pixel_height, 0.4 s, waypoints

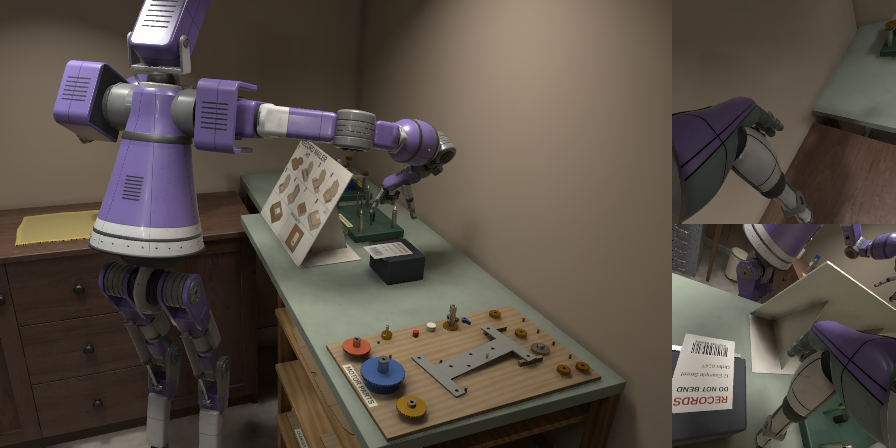R 184 577 1440, -2 100 1, -99 -3 15, 71, tips 15 -12 123, 15 105 124, 6 44 75, -10 40 66. L -493 481 1912, 0 100 0, -24 0 -97, 96, tips 15 12 123, 21 -106 124, 4 -106 125, -13 -107 122. Base. Camera 725, 2 39 92, 100 -4 0

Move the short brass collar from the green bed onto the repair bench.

R392212149t501500500i500500500m500500500r500500500 L189129245 B500500621
